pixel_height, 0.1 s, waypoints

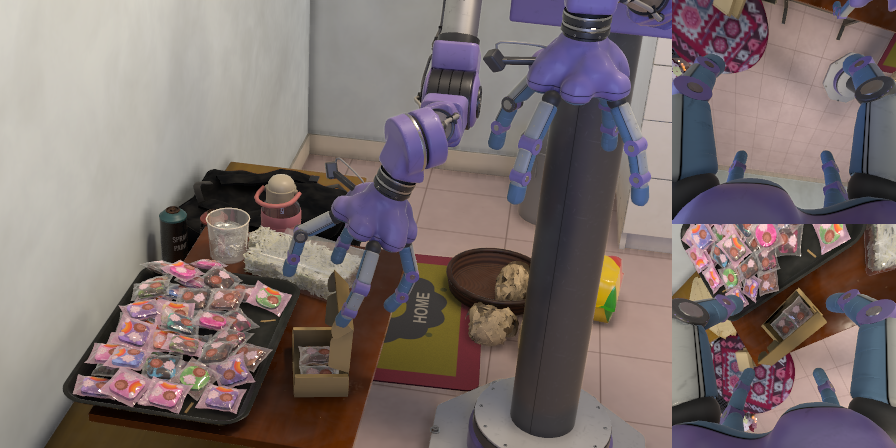R 36 928 1447, -37 93 -1, 93 37 4, 151, tips 0 -84 179, 87 0 179, 0 87 179, -87 0 179. L 321 636 1296, 0 100 0, -73 0 69, 195, tips 0 110 179, 110 0 179, 0 -110 179, -110 0 179. Camera 1096, 1 49 87, 100 -3 0

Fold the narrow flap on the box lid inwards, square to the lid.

R340298141498501501495t500501500i496500500m500496500r504500500 L564163461
